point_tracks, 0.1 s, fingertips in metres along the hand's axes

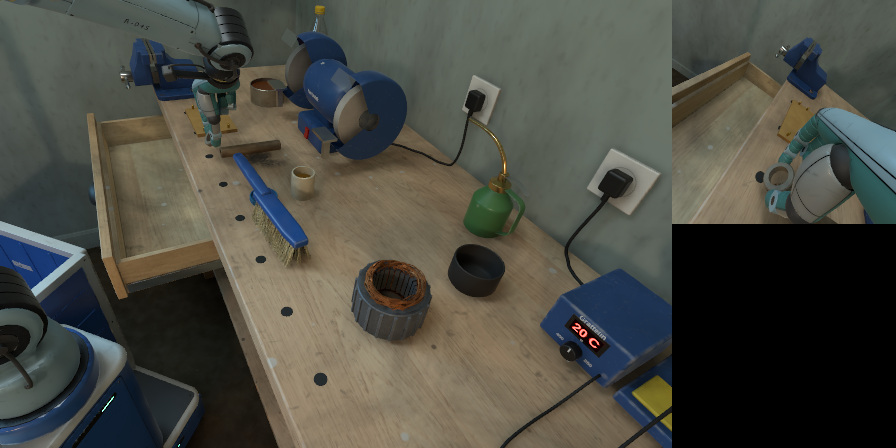R -275 -201 874, -9 76 64, -46 -60 65, 20, tips 17 29 148, 19 80 149, 8 54 74, -12 51 67, -26 50 60. Camera 1378, 9 -76 -64
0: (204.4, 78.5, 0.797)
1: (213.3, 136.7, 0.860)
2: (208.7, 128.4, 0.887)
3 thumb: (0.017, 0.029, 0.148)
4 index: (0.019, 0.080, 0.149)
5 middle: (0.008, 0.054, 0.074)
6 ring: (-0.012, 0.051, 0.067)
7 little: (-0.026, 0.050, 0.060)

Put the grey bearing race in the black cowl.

0: (206.5, 71.6, 0.784)
1: (214.5, 129.6, 0.853)
2: (211.6, 124.4, 0.869)
3 thumb: (0.022, 0.068, 0.134)
4 index: (0.024, 0.043, 0.134)
5 middle: (0.008, 0.053, 0.075)
